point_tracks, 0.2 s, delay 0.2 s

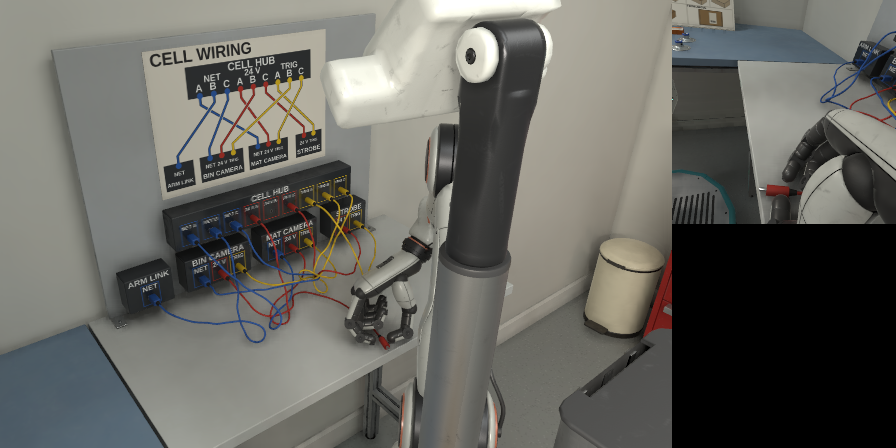R 92 244 1185, 3 100 5, -100 3 -9, 8, tips 25 46 154, 25 88 156, 9 62 105, -14 57 94, -30 55 85. Base. Camera 772, 1 -88 -47
0: (379.0, 284.8, 1.179)
1: (387.3, 343.3, 1.187)
2: (373.7, 344.0, 1.184)
3: (0.025, 0.046, 0.154)
4: (0.025, 0.088, 0.156)
5: (0.009, 0.062, 0.105)
6: (-0.014, 0.057, 0.094)
7: (-0.030, 0.055, 0.085)
base: (0.000, 0.000, 0.000)

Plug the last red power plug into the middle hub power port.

0: (379.1, 285.3, 1.180)
1: (385.6, 343.9, 1.187)
2: (375.5, 344.4, 1.185)
3: (0.025, 0.050, 0.155)
4: (0.025, 0.081, 0.156)
6: (-0.014, 0.057, 0.093)
